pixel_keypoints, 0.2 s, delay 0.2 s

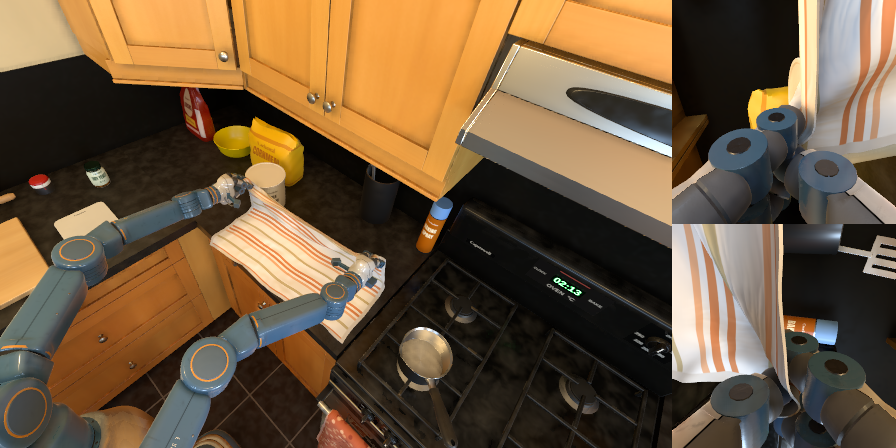R 112 108 961, 56 -38 74, 22 -79 -58, 0, tips 0 1 113, 23 -1 114, -23 -1 114. L -322 -146 1143, 64 -40 65, -19 74 64, 0, tips 0 -2 112, 24 4 112, -23 -1 116. Camera 1870, 8 -67 -74

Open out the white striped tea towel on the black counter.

R509598492528574500530564496t500513488i492491493m508490493 L373463493403453500404446502t500489490i491506495m507512492
